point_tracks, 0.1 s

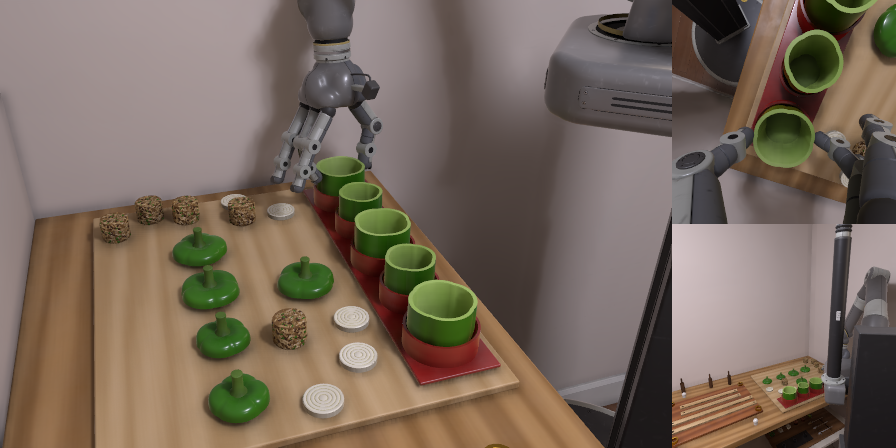R 7 -101 1138, 7 92 38, -81 27 -51, 79, tips 0 -52 175, 30 104 172, 0 50 177, -30 105 172. Base. Camera 569, -1 -87 -50
0: (334.1, 93.0, 1.091)
1: (362.2, 156.9, 1.163)
2: (314.9, 170.3, 1.112)
3: (0.000, -0.052, 0.175)
4: (0.030, 0.104, 0.172)
5: (0.000, 0.050, 0.177)
6: (-0.030, 0.105, 0.172)
base: (0.000, 0.000, 0.000)

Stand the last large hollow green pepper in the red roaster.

0: (331.2, 80.2, 1.079)
1: (361.5, 144.6, 1.154)
2: (310.1, 159.4, 1.098)
3: (0.000, -0.058, 0.175)
4: (0.030, 0.109, 0.169)
5: (0.000, 0.055, 0.178)
6: (-0.030, 0.110, 0.169)
